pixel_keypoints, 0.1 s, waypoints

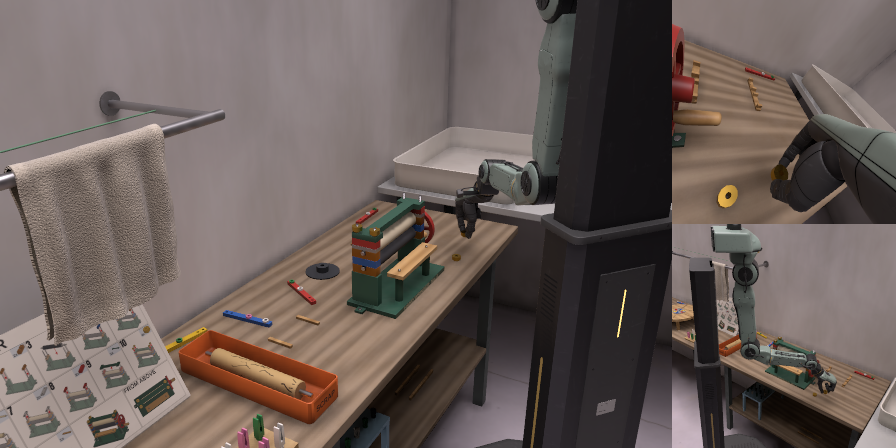R 407 21 1959, 3 92 39, -23 -38 90, 9, tips 20 36 148, 21 76 150, 8 53 82, -13 49 74. Base. Camera 866, -3 -92 -39

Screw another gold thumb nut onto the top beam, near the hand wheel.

R628427485627484488624480484t502515496i502486496m500500496r500501497 B500500500
